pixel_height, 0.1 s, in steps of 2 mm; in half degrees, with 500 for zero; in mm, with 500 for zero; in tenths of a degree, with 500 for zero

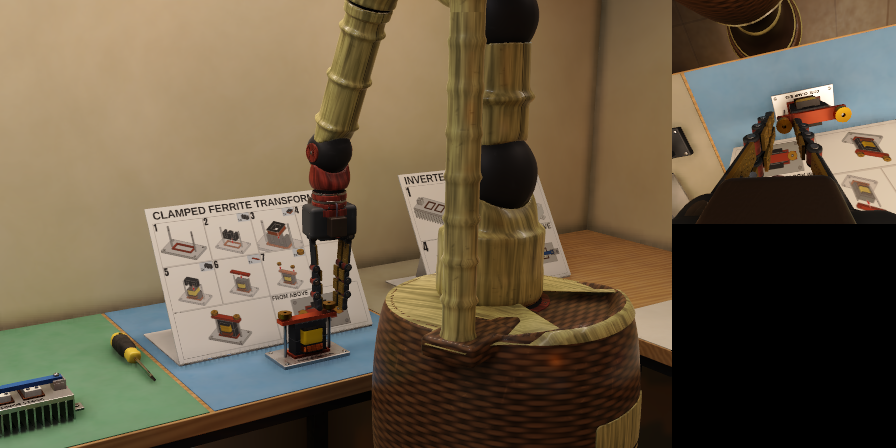R -13 513 1595, 0 100 0, -92 0 -39, 30. Base. Camera 1420, 0 23 97, 100 0 0

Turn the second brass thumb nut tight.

R328297454500494500489
